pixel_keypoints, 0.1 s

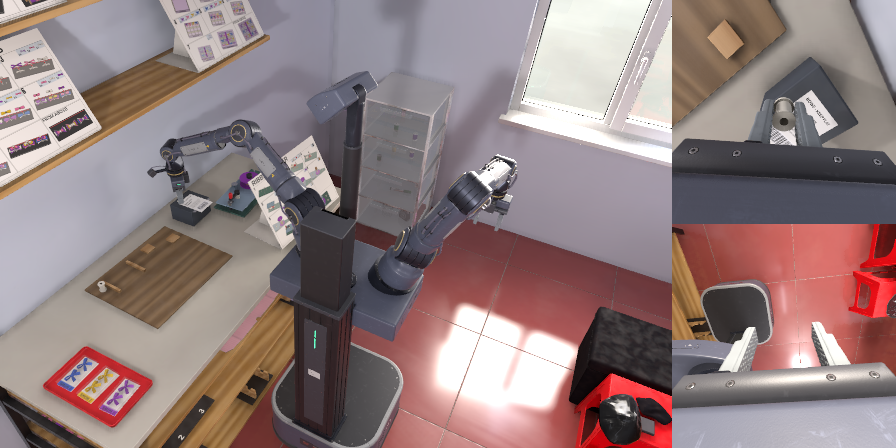R 505 -3 1807, -4 77 64, 89 32 -33, 62. L -616 -102 2131, -4 77 64, -34 -61 71, 23. Base. Camera 1441, 4 -77 -64

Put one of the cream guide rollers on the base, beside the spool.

R656455500637491500660503500 L353415516357449514357455517 B500500500
